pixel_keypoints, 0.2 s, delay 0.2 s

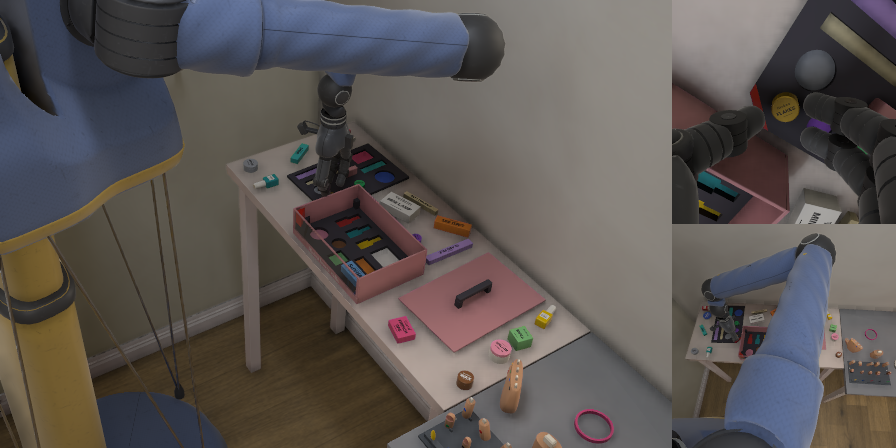R -14 -98 2047, -4 76 65, 40 -59 70, 30, tips 0 -27 176, 15 25 178, -15 25 178. Camera 1325, 4 -76 -65

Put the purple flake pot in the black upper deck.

R505355477499428476507407480t500500500i500500500m500500500
